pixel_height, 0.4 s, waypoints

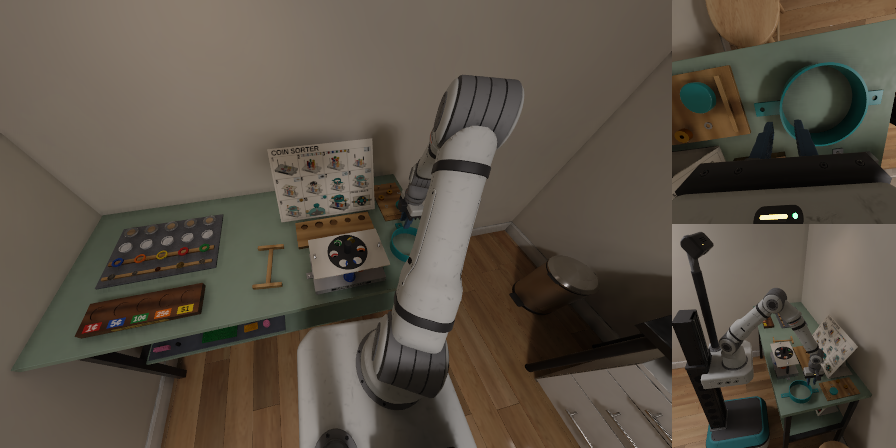R 269 668 560, -1 100 -1, 14 0 -99, 29. Base. Camera 748, 0 77 64, 100 0 0

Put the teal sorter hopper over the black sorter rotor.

R406220076501499498500 B500500500
